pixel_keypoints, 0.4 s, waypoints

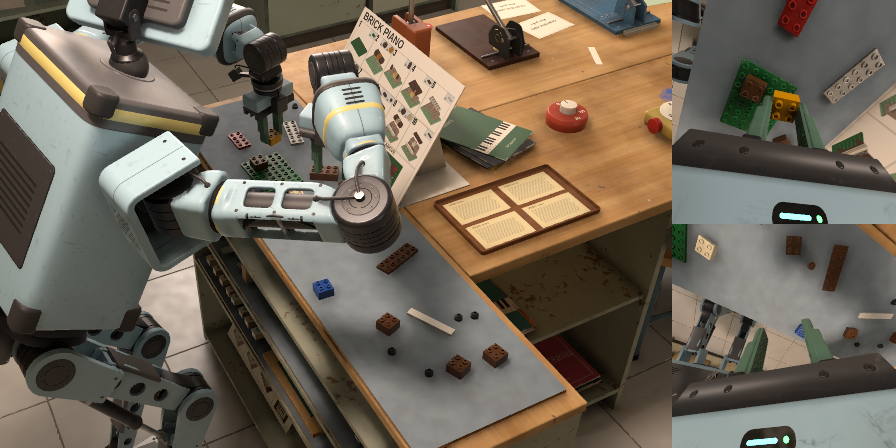R -7 -104 1677, 0 77 63, 93 24 -29, 46. L -147 -205 2015, 1 75 67, 69 -49 54, 30. Base. Camera 1993, 0 -78 -63

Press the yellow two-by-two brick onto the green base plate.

R535387475515465472551469480 L424323478437384478421393484 B500500500
